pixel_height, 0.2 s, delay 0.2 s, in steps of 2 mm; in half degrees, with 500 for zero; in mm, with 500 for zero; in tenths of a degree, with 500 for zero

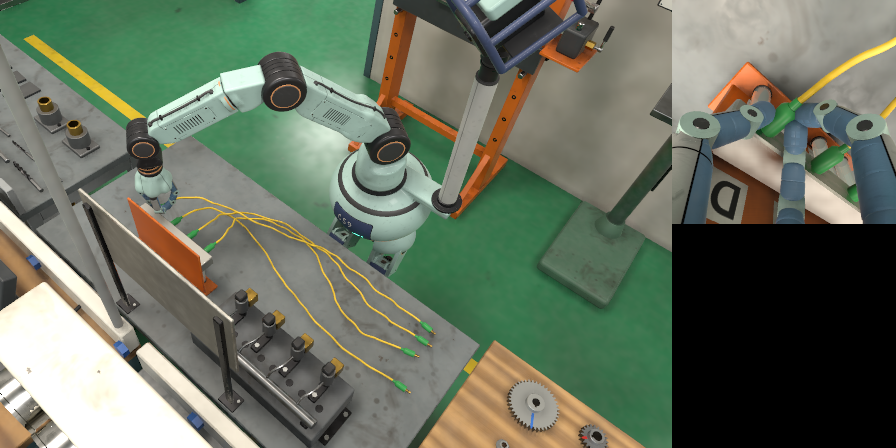R -361 1145 930, 0 100 1, 91 0 -41, 13, tips 0 -16 146, 13 10 146, 3 9 140. Base. Camera 2117, 8 78 62, 100 -10 0

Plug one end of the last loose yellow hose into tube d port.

R160206486500500500487t500519489i479486486m505486492 B501500501
